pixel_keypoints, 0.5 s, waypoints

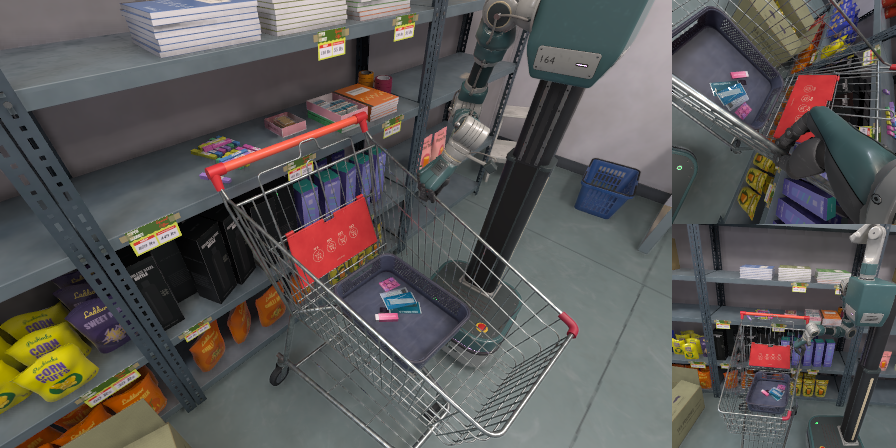R 291 -81 1020, 6 49 87, -84 50 -23, 0, tips 15 36 124, 26 46 124, 8 51 123, -10 40 61, -21 40 55. Camera 1495, -1 -76 -65

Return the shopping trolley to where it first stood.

R591432469578473464574476460t503530486i495490496m497490494r500501496l500501497
